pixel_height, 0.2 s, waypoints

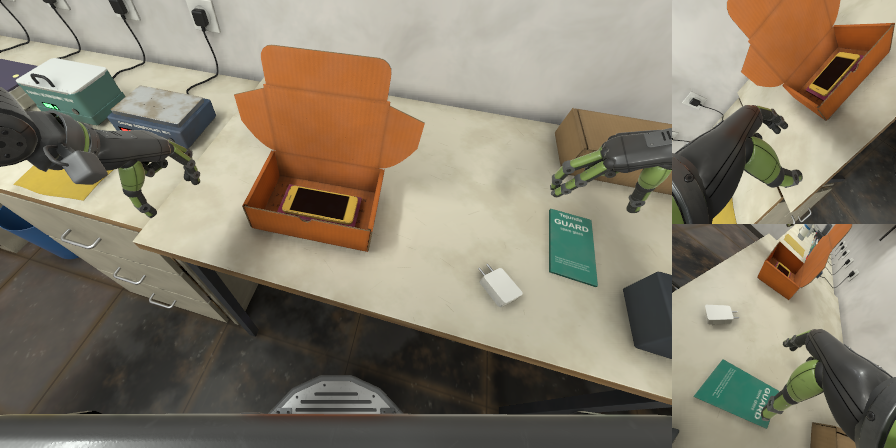R 443 392 328, 1 100 -1, -93 1 37, 96, tips 15 -12 123, 23 104 125, 6 106 125, -10 41 66, -22 39 60. L -271 379 324, 1 100 -1, -51 0 -86, 70, tips 15 -4 124, 24 -89 125, 6 -89 125, -10 -40 66, -21 -39 59. Base. Head 0 55. Camera 515, 0 82 57, 100 -1 0

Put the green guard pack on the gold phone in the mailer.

R600199122501501501499t500501501i500502500m500500500r500500500l500500500 L172192141501501501499t500499501i500501500r500500500l500500499 B486482500 E499499
